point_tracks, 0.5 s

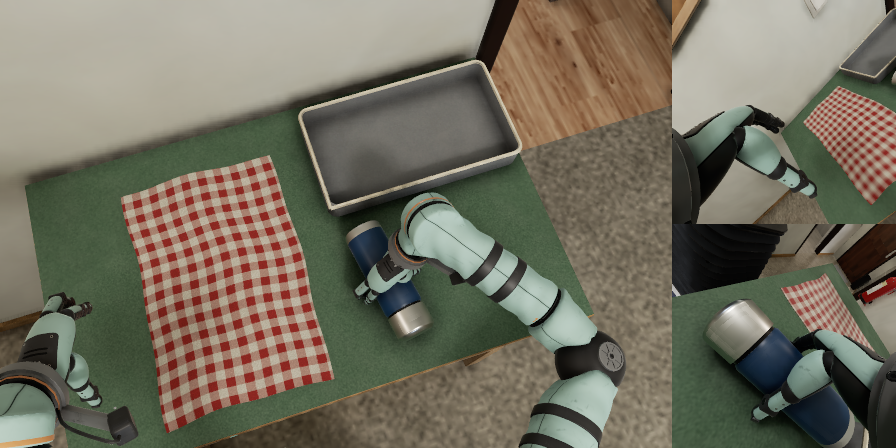R 92 102 1038, 20 23 95, -87 50 6, 81, tips 13 -9 104, 18 88 105, 3 88 105. L -258 133 640, 1 34 94, 28 90 -32, 81, tips 13 9 104, 18 -88 105, 3 -88 105. Camera 1041, -1 -33 -94
0: (381.0, 272.2, 0.923)
1: (416.2, 268.8, 1.035)
2: (364.0, 298.3, 1.041)
3: (0.013, -0.009, 0.104)
4: (0.018, 0.088, 0.105)
5: (0.003, 0.088, 0.105)
10: (31.6, 332.4, 0.527)
11: (93.1, 400.5, 0.624)
12: (78.9, 305.9, 0.656)
13: (0.013, 0.009, 0.104)
14: (0.018, -0.088, 0.105)
15: (0.003, -0.088, 0.105)

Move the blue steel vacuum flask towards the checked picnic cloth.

0: (381.0, 272.2, 0.923)
1: (412.0, 271.2, 1.035)
2: (368.2, 295.9, 1.040)
3: (0.013, 0.002, 0.104)
4: (0.018, 0.077, 0.105)
5: (0.003, 0.078, 0.105)
10: (31.3, 332.4, 0.527)
11: (90.8, 384.6, 0.629)
12: (81.0, 320.4, 0.651)
13: (0.013, -0.012, 0.105)
14: (0.018, -0.070, 0.105)
15: (0.003, -0.071, 0.105)
